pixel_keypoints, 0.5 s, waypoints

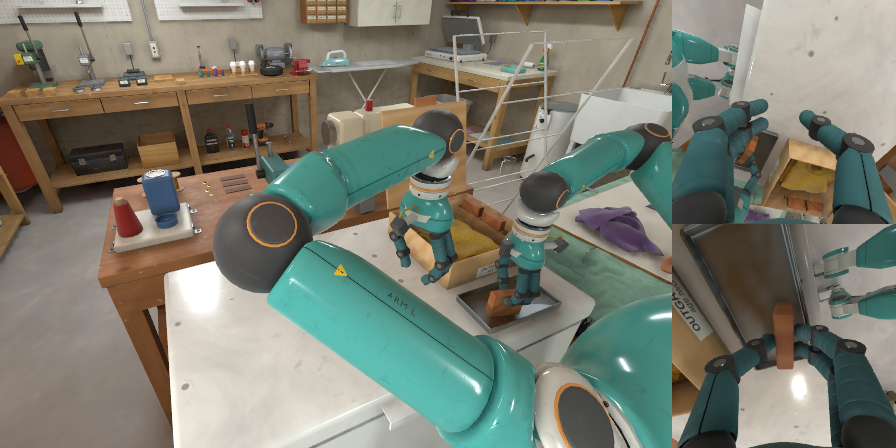R 358 142 736, 1 84 54, 15 53 -84, 17, tips 0 -17 146, 12 18 147, -12 17 147. L 144 75 622, 1 85 53, -67 -38 63, 34, tips 0 26 146, 12 -25 146, -12 -25 147. Base. Camera 1424, 0 -85 -53

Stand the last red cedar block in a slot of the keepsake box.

R686531500668596491674606510t500522489i500484493m500482492 L589473500569552497592572503t500500500i500500500m500500500 B500500500
